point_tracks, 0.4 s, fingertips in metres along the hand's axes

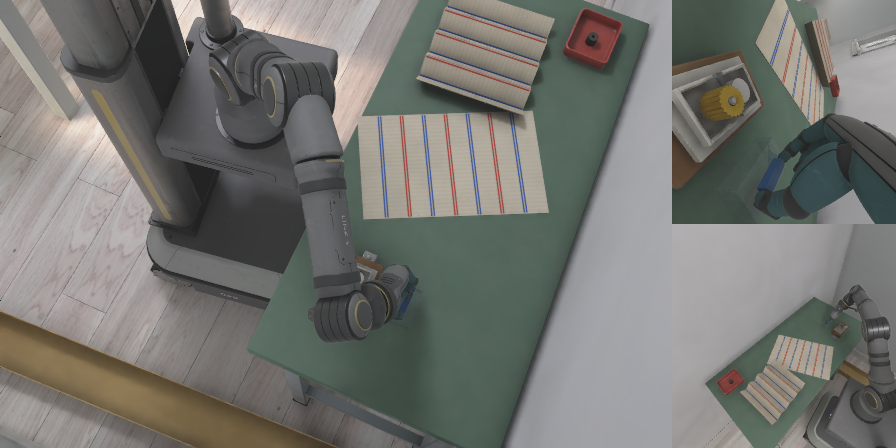R 110 122 1145, 36 48 80, 41 -85 33, 22, tips 13 15 105, 12 63 105, 5 36 62. Base. Camera 1150, 1 -35 -94
0: (380.6, 266.7, 1.049)
1: (399.0, 311.2, 1.138)
2: (409.0, 287.7, 1.151)
3 thumb: (0.013, 0.015, 0.105)
4 index: (0.012, 0.063, 0.105)
5 middle: (0.005, 0.036, 0.062)
base: (0.000, 0.000, 0.000)

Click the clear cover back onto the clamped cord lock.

0: (381.6, 261.4, 1.025)
1: (402.5, 302.3, 1.116)
2: (408.6, 288.1, 1.124)
3 thumb: (0.014, 0.027, 0.103)
4 index: (0.014, 0.050, 0.104)
5 middle: (0.005, 0.036, 0.059)
